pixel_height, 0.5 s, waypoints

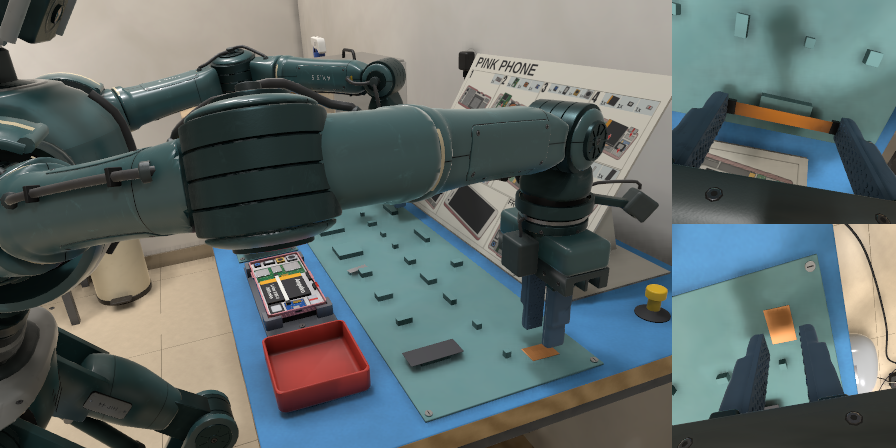R 194 339 458, 0 100 0, 27 0 -96, 25. L 71 337 896, 0 100 0, -31 0 95, 83. Base. Camera 376, -3 40 92, 100 9 0

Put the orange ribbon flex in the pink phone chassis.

R541325037 L338217062500500499496 B500500500
